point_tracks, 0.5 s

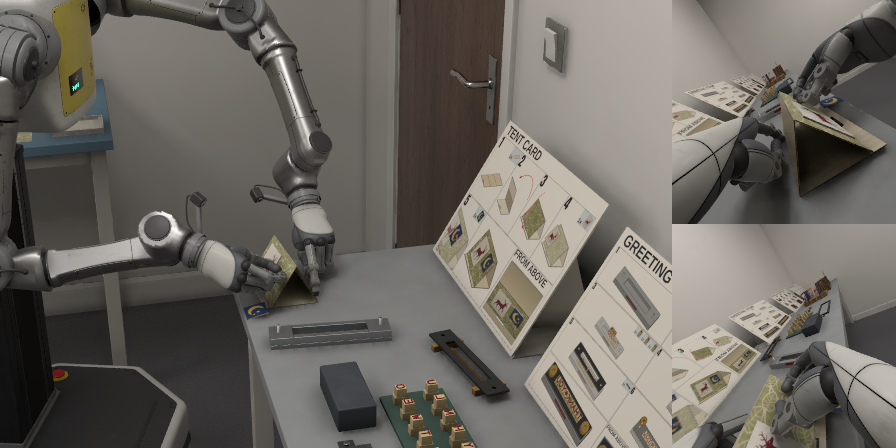R -100 90 1996, 88 21 42, 32 39 -86, 4, tips 17 36 123, 19 65 124, 7 47 78, -11 44 71. L -49 111 2103, 3 98 18, -37 -16 91, 0, tips 27 -85 103, 31 -118 131, 5 -44 70, -11 -41 63. Base. Camera 969, -1 -91 -42
0: (219.1, 259.6, 1.945)
1: (278.4, 269.7, 2.006)
2: (282.0, 275.3, 1.986)
3: (0.017, 0.036, 0.123)
4: (0.019, 0.065, 0.124)
5: (0.007, 0.047, 0.078)
6: (-0.011, 0.044, 0.071)
10: (307.4, 219.5, 2.081)
11: (307.6, 279.9, 2.112)
12: (311.2, 282.1, 2.094)
13: (0.027, -0.085, 0.103)
14: (0.031, -0.118, 0.131)
15: (0.005, -0.044, 0.070)
16: (-0.011, -0.041, 0.063)
base: (0.000, 0.000, 0.000)

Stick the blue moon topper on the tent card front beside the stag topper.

0: (219.7, 260.1, 1.946)
1: (278.5, 269.7, 2.009)
2: (282.8, 276.3, 1.985)
3: (0.017, 0.034, 0.124)
4: (0.017, 0.068, 0.124)
5: (0.007, 0.047, 0.080)
10: (307.4, 220.1, 2.080)
11: (307.4, 280.4, 2.112)
12: (311.0, 282.7, 2.094)
13: (0.027, -0.085, 0.102)
14: (0.031, -0.115, 0.132)
15: (0.006, -0.043, 0.070)
